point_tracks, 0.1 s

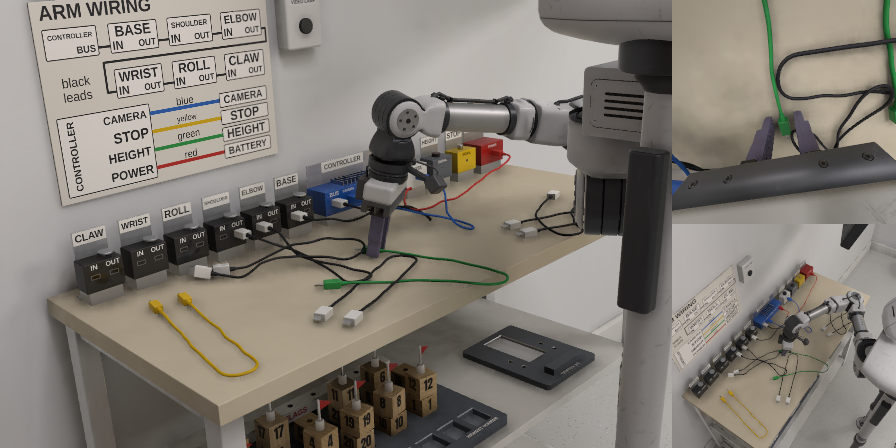R 67 36 1313, -13 92 36, -30 31 -90, 28. Base. Camera 460, -6 -95 -31
0: (386.7, 176.2, 1.270)
1: (379.2, 239.8, 1.335)
2: (371.8, 249.5, 1.292)
base: (0.000, 0.000, 0.000)

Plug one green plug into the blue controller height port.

0: (386.5, 176.3, 1.270)
1: (377.0, 242.7, 1.322)
2: (373.9, 246.7, 1.304)
